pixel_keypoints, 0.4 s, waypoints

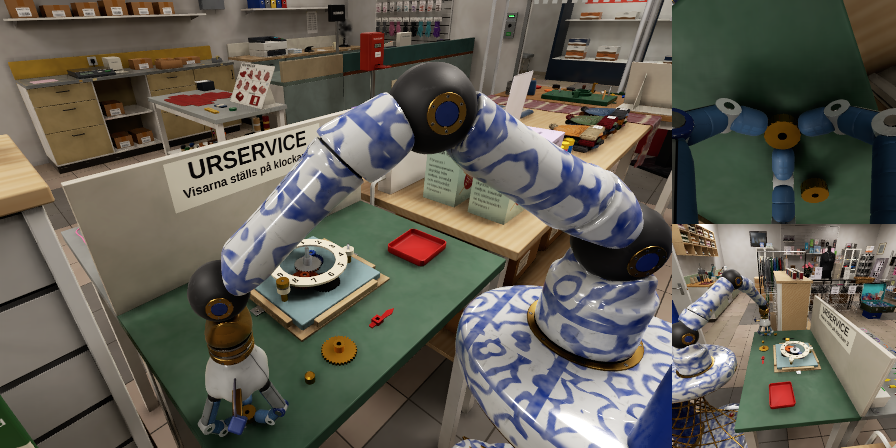R -138 299 586, 2 87 50, -96 -12 25, 26, tips 0 -22 131, 18 10 132, -18 9 131. Base. Camera 549, -2 -87 -49

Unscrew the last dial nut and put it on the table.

R398697488427784486393770493t500494501i506504501m493504501 B500500500
